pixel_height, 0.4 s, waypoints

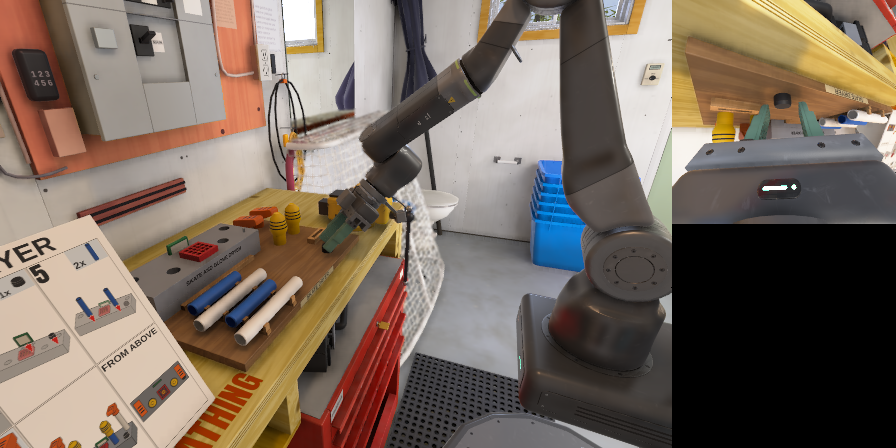R -28 333 686, -69 71 -15, 21 0 -98, 41. Base. Camera 376, -1 39 92, 100 3 0

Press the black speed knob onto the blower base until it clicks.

R327243034500500500460 B500500500
